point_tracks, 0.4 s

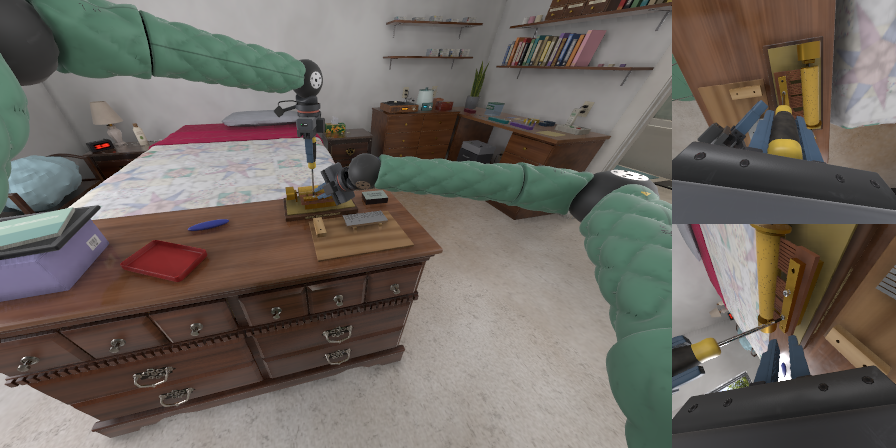R -53 -103 737, -61 15 77, 44 88 17, 14. L -79 -216 718, 0 81 58, 13 -58 80, 29. Base. Head -6 35. Camera 461, 0 -81 -58
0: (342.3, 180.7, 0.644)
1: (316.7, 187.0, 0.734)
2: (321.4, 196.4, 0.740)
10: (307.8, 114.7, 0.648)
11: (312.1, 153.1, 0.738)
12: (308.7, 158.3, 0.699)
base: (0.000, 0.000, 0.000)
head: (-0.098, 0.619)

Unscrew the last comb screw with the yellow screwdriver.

0: (342.3, 180.8, 0.645)
1: (316.7, 187.0, 0.735)
2: (321.4, 196.5, 0.740)
10: (308.1, 114.3, 0.648)
11: (313.3, 154.7, 0.723)
12: (308.0, 156.0, 0.713)
